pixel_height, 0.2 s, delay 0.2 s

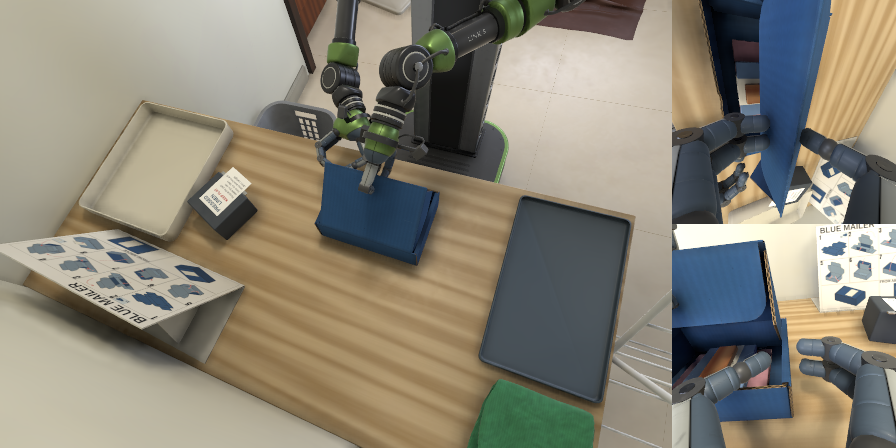R -152 792 478, -37 18 -91, -93 0 38, 26, tips 0 -21 130, 12 20 130, -12 22 130. L -63 732 398, -24 92 -31, -35 -38 -85, 27, tips 0 23 129, 12 -22 129, -12 -21 131. Base. Camera 884, -17 90 39, 98 19 0

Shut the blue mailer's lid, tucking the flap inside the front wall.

R313162104499500500501t500500500i500501500m500500500 L375186135484499506496t500497499i500502499m500502499 B500500500
